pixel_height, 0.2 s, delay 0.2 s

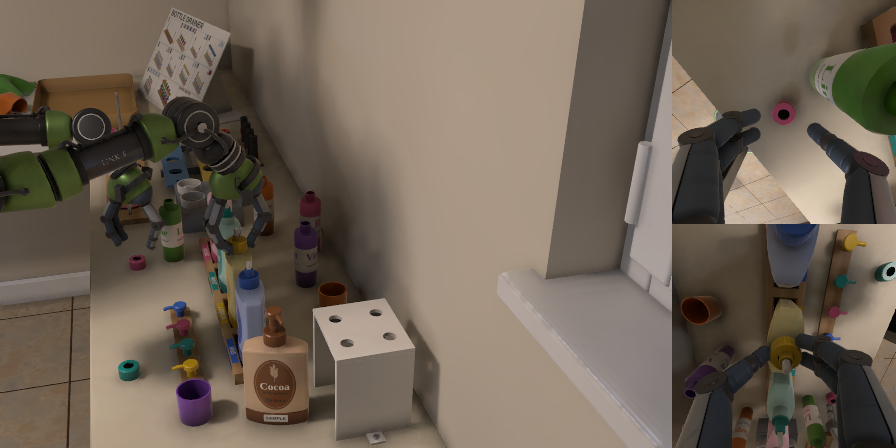R -166 648 1211, -2 100 -1, -91 -2 -41, 26, tips 0 -22 146, 12 21 147, -12 22 147. L -398 749 1406, -2 100 1, 95 2 -32, 51, tips 0 35 145, 12 -34 146, -12 -33 146. Base. Camera 812, 0 45 89, 100 0 0

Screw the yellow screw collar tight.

R237240164500511500484t500510497i500493498m500492498 L134238063500500500501t500500500i500500500m500500500 B500500500
